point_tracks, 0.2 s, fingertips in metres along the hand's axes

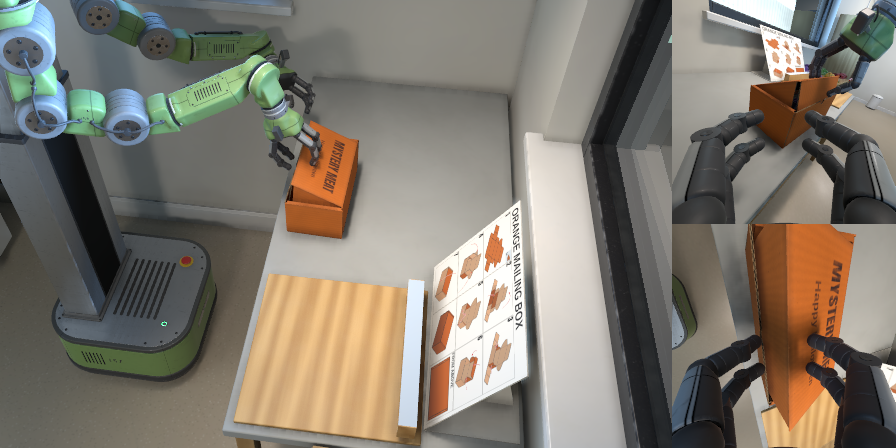R -87 -162 1711, 34 66 67, 93 -11 -36, 50, tips 19 -32 146, 18 34 146, -18 34 146, -18 -31 146. L -102 -318 1878, 48 77 -43, -83 25 -49, 45, tips 19 30 147, 18 -30 146, -18 -31 146, -18 31 147. Base. Camera 2104, 1 -66 -75
0: (280.9, 120.5, 1.631)
1: (287.1, 159.4, 1.724)
2: (312.7, 155.5, 1.699)
3 thumb: (0.019, -0.032, 0.146)
4 index: (0.018, 0.034, 0.146)
5 middle: (-0.018, 0.034, 0.146)
6 ring: (-0.018, -0.031, 0.146)
10: (277.7, 76.0, 1.929)
11: (287.1, 107.9, 1.862)
12: (307.6, 103.9, 1.894)
13 thumb: (0.019, 0.030, 0.147)
14 index: (0.018, -0.030, 0.146)
15 middle: (-0.018, -0.031, 0.146)
16 ring: (-0.018, 0.031, 0.147)
base: (0.000, 0.000, 0.000)

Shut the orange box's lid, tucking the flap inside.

0: (283.2, 119.4, 1.628)
1: (280.2, 158.3, 1.725)
2: (314.7, 155.9, 1.699)
3 thumb: (0.019, -0.043, 0.146)
4 index: (0.018, 0.046, 0.146)
5 middle: (-0.018, 0.046, 0.146)
6 ring: (-0.018, -0.042, 0.146)
10: (277.7, 76.0, 1.929)
11: (287.1, 107.9, 1.861)
12: (307.7, 103.9, 1.894)
15 middle: (-0.018, -0.030, 0.147)
